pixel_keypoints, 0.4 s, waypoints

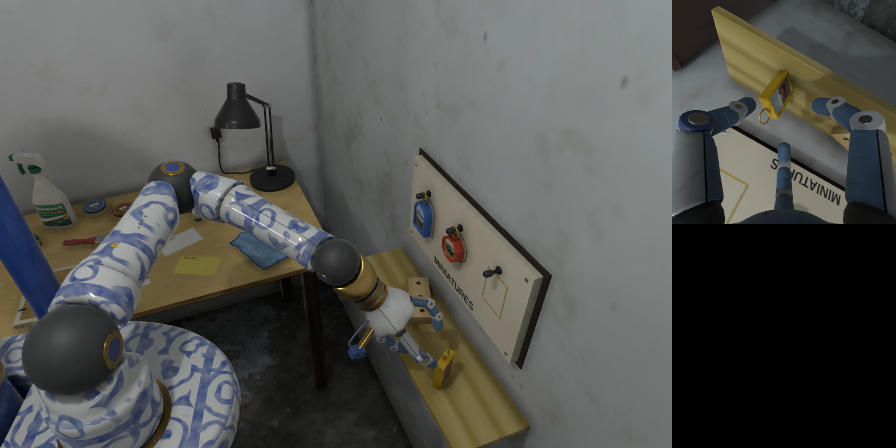R 160 221 892, 63 64 44, -13 -47 87, 71, tips 0 -44 146, 37 22 146, -37 22 146. Base. Camera 820, -4 -79 -62

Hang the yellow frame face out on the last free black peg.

R543585573576681514585644522t500500500i500500500m500500500 B500500500
